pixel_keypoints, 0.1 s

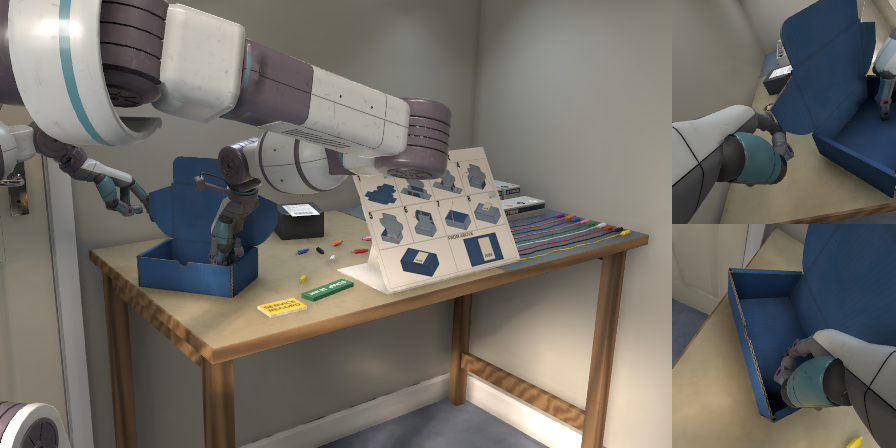R -219 106 1543, 14 99 -6, -41 11 90, 0, tips 44 96 117, 40 135 150, 7 49 80. L -497 1 1673, 13 97 21, -67 25 -70, 0, tips 44 -95 117, 40 -136 150, 8 -50 80. Base. Camera 557, 1 -96 -26

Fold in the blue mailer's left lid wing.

R392500503401581500398581500t500500500i503506497m500500502 L278430491286508490294504490t500500500i500499500m500500500 B500500500
